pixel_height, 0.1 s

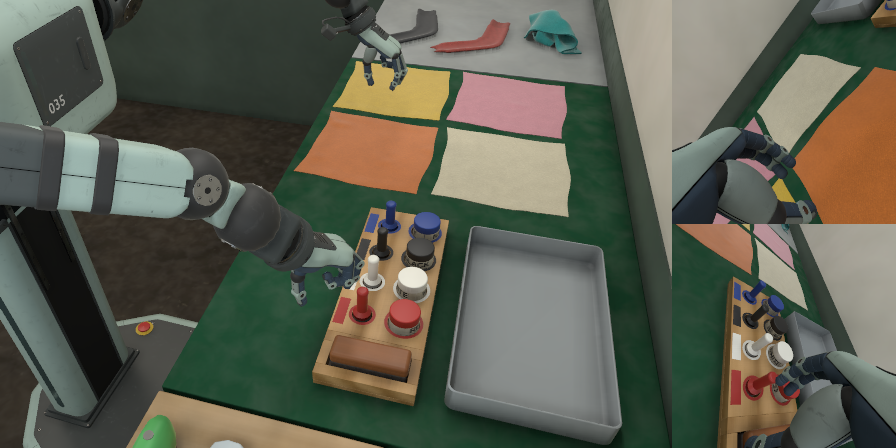R -20 561 511, 0 100 0, 85 0 53, 52, tips 12 7 105, 20 72 106, 5 71 105, -8 34 55. L 92 560 1086, -1 100 0, -96 -1 29, 34, tips 13 -16 105, 20 -63 105, 5 -62 105, -8 -34 55. Base. Camera 681, 0 66 75, 100 1 0

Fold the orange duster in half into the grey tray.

R314282119500517500501t500501500i500500500m500500500r500500500 L382080118500501499501t499501500i500501500m500500500r500500500 B500500500
